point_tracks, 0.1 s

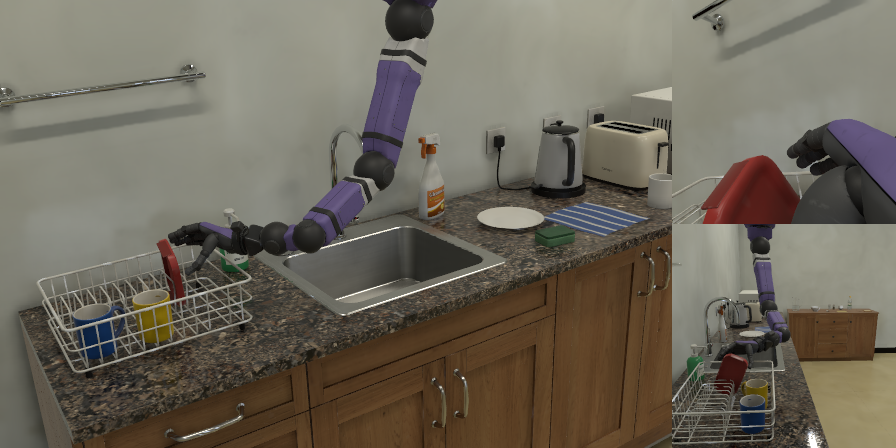R -362 69 1713, -82 56 -7, -47 -62 63, 93, tips 15 -13 121, 21 106 117, 4 108 121, -13 108 117, -29 105 96. Base. Camera 786, -6 -94 -34
0: (222.9, 223.6, 1.722)
1: (188.3, 268.3, 1.677)
2: (171.7, 237.2, 1.749)
3: (0.015, -0.013, 0.121)
4: (0.021, 0.106, 0.117)
5: (0.004, 0.108, 0.121)
6: (-0.013, 0.108, 0.117)
7: (-0.029, 0.105, 0.096)
base: (0.000, 0.000, 0.000)

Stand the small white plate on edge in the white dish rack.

0: (229.3, 218.2, 1.723)
1: (194.9, 262.7, 1.679)
2: (178.1, 231.8, 1.750)
4: (0.021, 0.107, 0.117)
6: (-0.013, 0.109, 0.117)
7: (-0.028, 0.104, 0.097)
